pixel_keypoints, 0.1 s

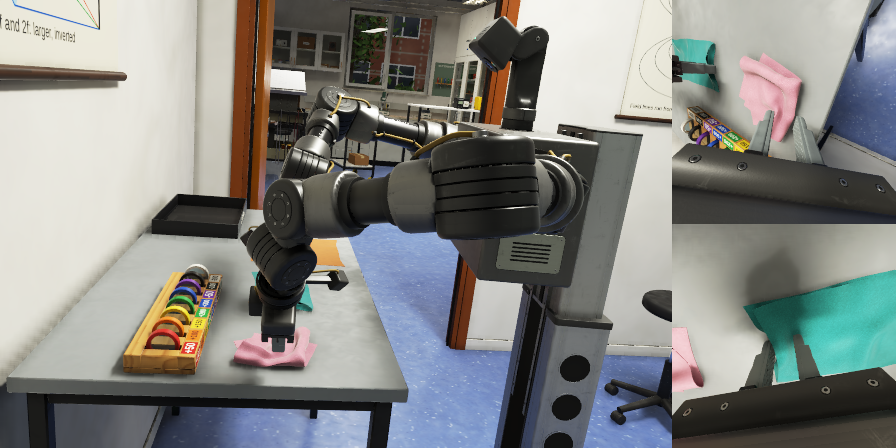R -111 165 1149, -9 96 25, -17 -26 95, 26. L -91 180 866, -9 67 73, 0 74 -67, 27. Base. Camera 464, 9 -97 -25

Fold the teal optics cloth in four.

R451536503448620506447609500 L444600500 B500500500
